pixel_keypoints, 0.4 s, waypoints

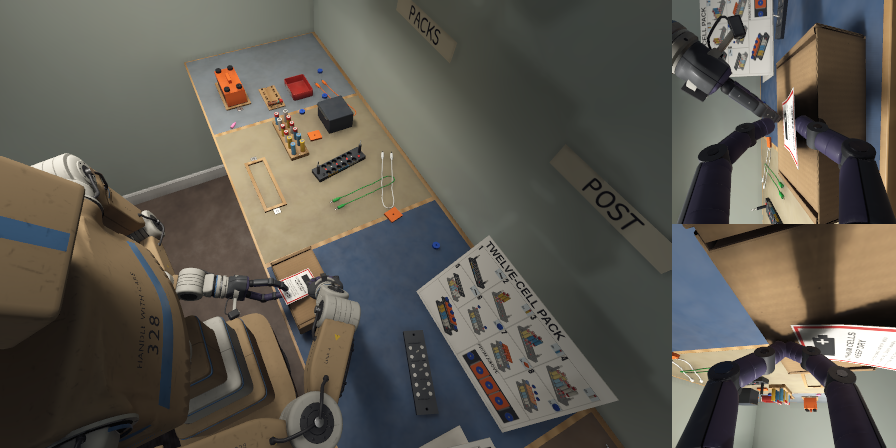R -43 161 981, -14 -7 99, -98 16 -13, 0, tips 0 -4 145, 0 6 146. L -152 188 934, 93 14 34, -35 62 70, 18, tips 0 18 146, 0 -17 146. Base. Camera 1869, 3 -50 -86

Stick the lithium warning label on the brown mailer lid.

R489599508488582507481584507t500514494i500475487 L401595505443604501446596508t500500499i500507500 B500500500
